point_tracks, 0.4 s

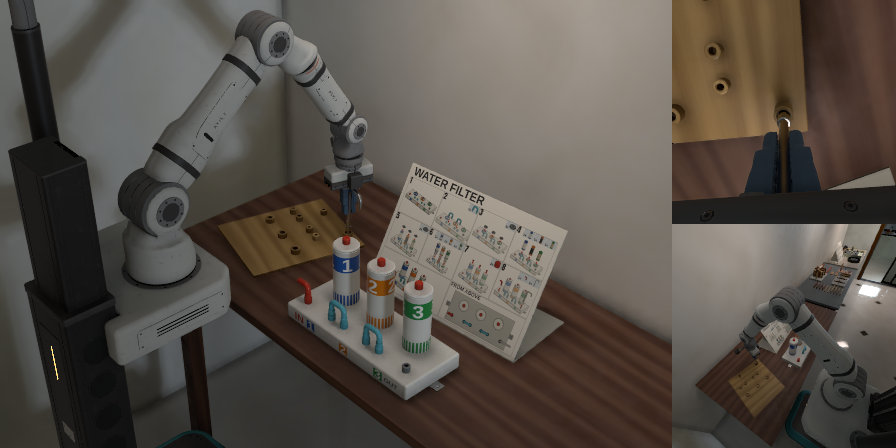R 31 -39 2428, 0 85 53, 90 -23 36, 9. Base. Camera 1375, 0 -84 -54
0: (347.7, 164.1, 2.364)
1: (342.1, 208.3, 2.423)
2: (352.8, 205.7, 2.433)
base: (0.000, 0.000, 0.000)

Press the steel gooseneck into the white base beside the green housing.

0: (345.1, 144.3, 2.295)
1: (341.3, 189.9, 2.355)
2: (348.8, 188.0, 2.363)
